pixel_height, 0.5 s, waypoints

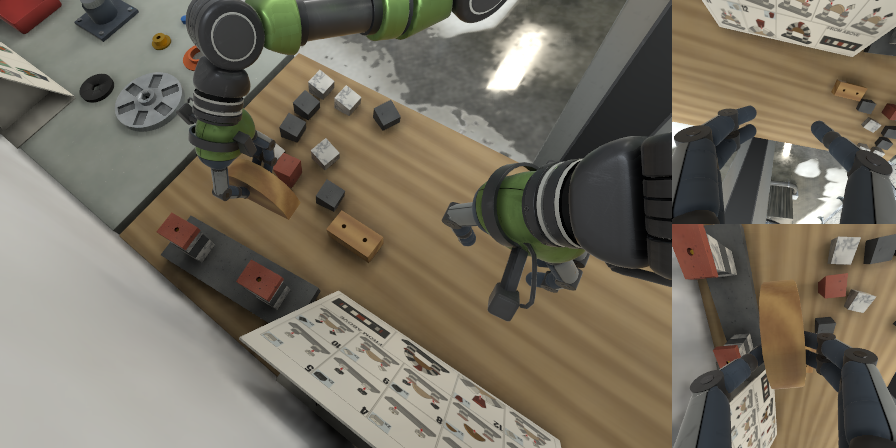R -202 528 324, 0 100 0, 51 0 86, 30, tips 0 -23 144, 12 24 146, -12 24 146. L 125 418 146, 7 99 9, -86 1 50, 60, tips 0 39 145, 12 -38 146, -12 -38 147. Base. Camera 739, -12 91 41, 99 13 0

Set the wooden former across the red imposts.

R216212206500500500486t500520492i500482494m500483495 L501251321500500500499t500500500i500500500m500500500 B500500500
